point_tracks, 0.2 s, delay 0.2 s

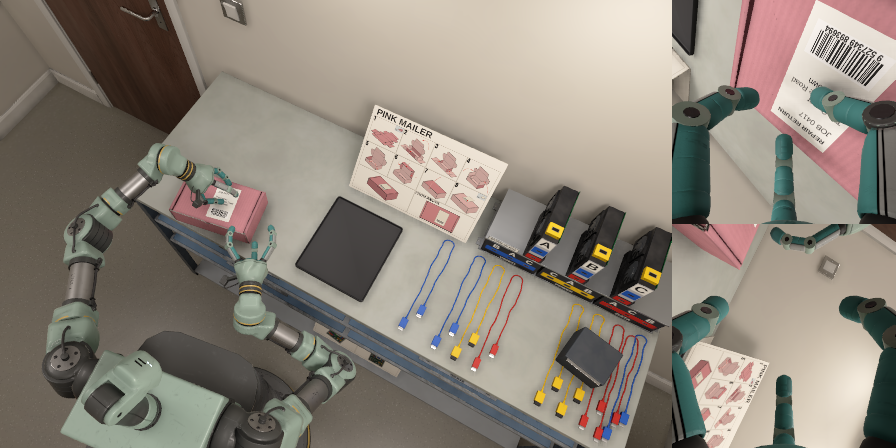R -233 33 1422, -5 -86 50, 4 -50 -86, 104, tips 0 -60 147, 52 30 147, -52 30 147. L -334 -97 1565, 57 34 75, -67 72 18, 51, tips 0 34 147, 29 -16 147, -29 -17 146. Base. Camera 1492, 0 -41 -91
0: (250.1, 273.9, 1.362)
1: (253.7, 245.0, 1.475)
2: (249.3, 223.6, 1.369)
3: (0.000, -0.060, 0.147)
4: (0.052, 0.030, 0.147)
5: (-0.052, 0.030, 0.147)
10: (196.3, 175.6, 1.475)
11: (219.2, 199.9, 1.571)
12: (233.7, 183.0, 1.558)
13: (0.000, 0.034, 0.147)
14: (0.029, -0.016, 0.147)
15: (-0.029, -0.017, 0.146)
base: (0.000, 0.000, 0.000)

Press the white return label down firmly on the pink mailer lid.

0: (250.7, 274.8, 1.361)
1: (254.6, 245.2, 1.474)
2: (249.7, 224.4, 1.366)
3: (0.000, -0.059, 0.147)
5: (-0.052, 0.030, 0.146)
10: (191.1, 187.8, 1.469)
11: (214.3, 211.7, 1.566)
12: (229.4, 194.0, 1.552)
13: (0.000, 0.037, 0.148)
14: (0.028, -0.017, 0.146)
15: (-0.028, -0.017, 0.146)
